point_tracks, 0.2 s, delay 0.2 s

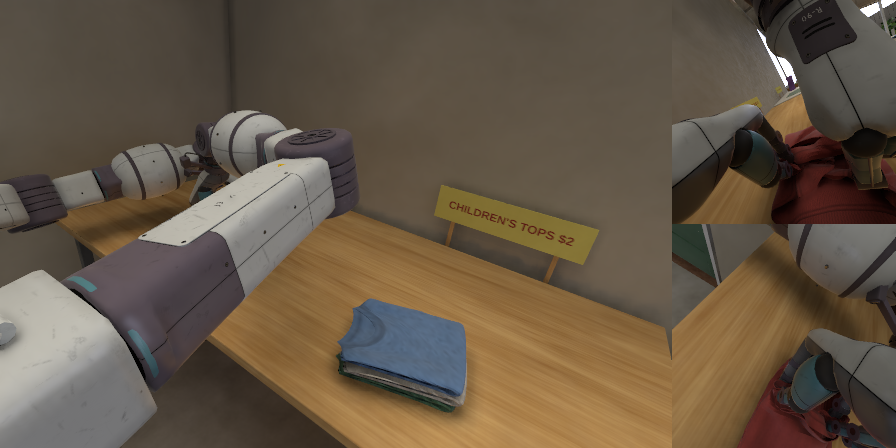R -324 20 971, 28 94 17, -73 9 68, 0, tips 18 46 153, 26 64 154, 6 66 154. L -241 -15 1058, 28 95 16, -87 18 46, 0, tips 21 -47 153, 33 -64 156, 6 -65 154. Base. Camera 1321, 9 -89 -44
0: (200.5, 187.7, 0.950)
1: (217.6, 229.9, 0.964)
2: (213.9, 230.5, 0.977)
3: (0.018, 0.046, 0.153)
4: (0.026, 0.064, 0.154)
5: (0.006, 0.066, 0.154)
10: (240.2, 178.9, 1.039)
11: (250.8, 218.7, 1.062)
12: (256.0, 217.4, 1.053)
13: (0.021, -0.047, 0.153)
14: (0.033, -0.064, 0.156)
15: (0.006, -0.065, 0.154)
base: (0.000, 0.000, 0.000)

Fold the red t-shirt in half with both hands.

0: (199.2, 187.5, 0.953)
1: (216.2, 229.6, 0.967)
2: (212.6, 230.1, 0.981)
3: (0.025, 0.075, 0.141)
4: (0.029, 0.047, 0.147)
5: (0.006, 0.058, 0.150)
10: (239.7, 179.3, 1.039)
11: (250.5, 219.0, 1.064)
12: (255.6, 217.7, 1.054)
13: (0.025, -0.076, 0.142)
14: (0.028, -0.042, 0.146)
15: (0.007, -0.056, 0.150)
